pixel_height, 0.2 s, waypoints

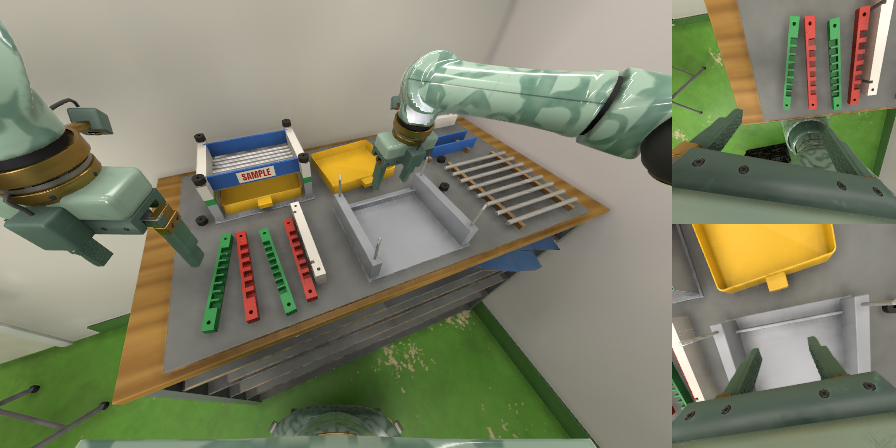R 126 331 410, -7 99 15, 92 1 38, 65. L -241 244 152, -2 100 -1, 100 2 0, 110. Base. Head 0 50. Camera 453, 0 77 64, 100 0 0

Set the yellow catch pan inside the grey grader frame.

R378172104506496502493 L145255209500500500500
